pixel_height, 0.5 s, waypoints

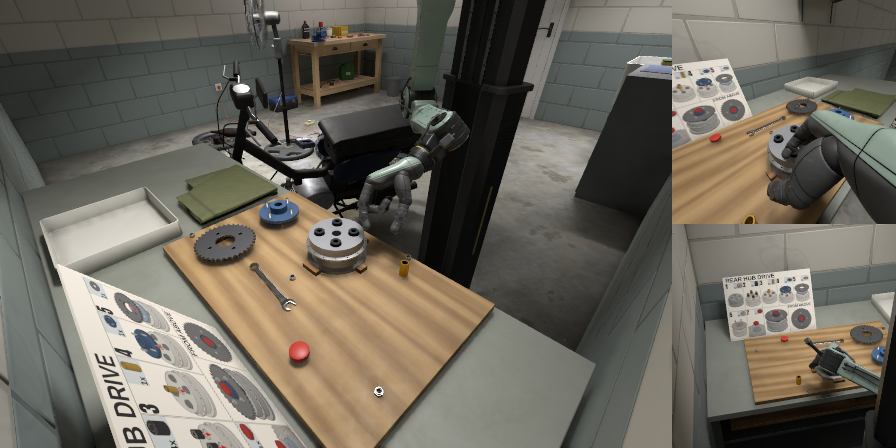R 92 413 600, -16 77 -61, -97 -2 23, 26, tips 20 25 149, 19 88 150, 8 52 90, -13 49 80. Base. Camera 534, -1 56 83, 100 2 0

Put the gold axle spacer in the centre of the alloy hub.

R403241095498466498499t500500500i500500500m500500500r500500500 B500500500
